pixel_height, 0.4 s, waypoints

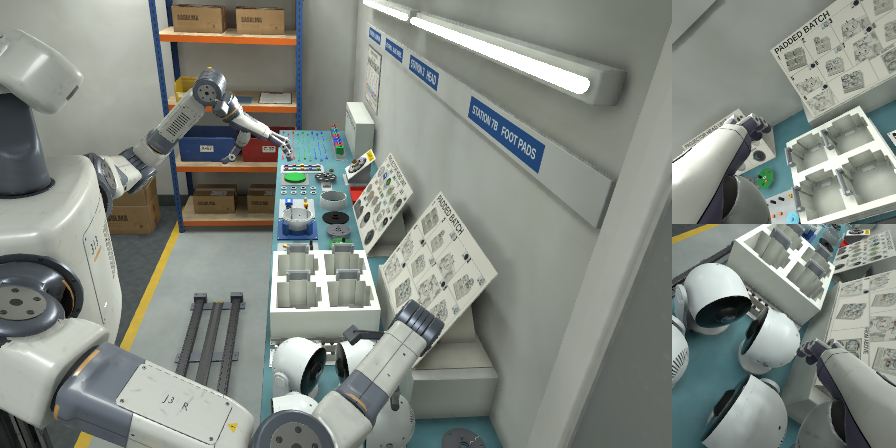R 128 709 682, 0 99 -11, -7 11 99, 96, tips 15 -37 106, 21 130 107, 4 130 108, -13 131 105, -31 124 85. L -186 443 1156, 0 100 0, -96 0 -27, 96, tips 15 36 106, 21 -130 107, 4 -130 108, -13 -131 105, -31 -124 85. Base. Camera 929, 2 47 88, 100 -4 0

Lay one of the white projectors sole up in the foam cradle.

R385392168500500499500t500500499m500500500r500500500l500501499 L257163487500500500500i500500501m500500500r500500500l500499499 B500500500
